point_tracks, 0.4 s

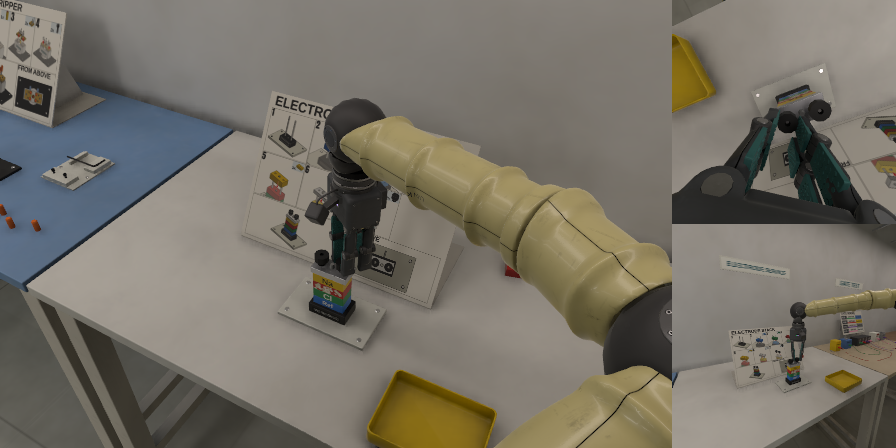R 25 52 874, -1 77 64, -41 -59 70, 23. Base. Camera 744, 1 -77 -64
0: (352.7, 195.8, 0.798)
1: (356.3, 263.7, 0.859)
2: (344.8, 246.9, 0.890)
base: (0.000, 0.000, 0.000)

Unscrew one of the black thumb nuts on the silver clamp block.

0: (352.8, 195.2, 0.799)
1: (359.5, 265.7, 0.856)
2: (343.0, 243.9, 0.896)
